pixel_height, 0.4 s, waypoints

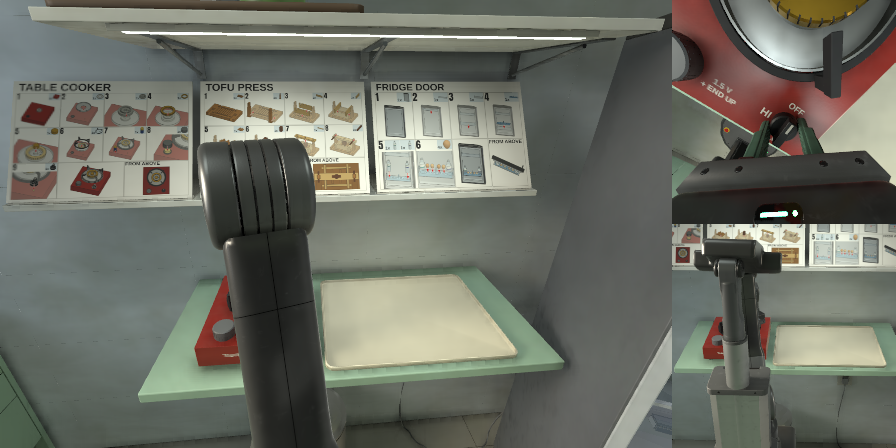R -118 533 593, 0 100 1, 69 -1 73, 39. Base. Head -5 24. Camera 618, 0 41 91, 100 0 0

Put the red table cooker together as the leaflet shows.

R286324086499500500512 B500500499 E497502
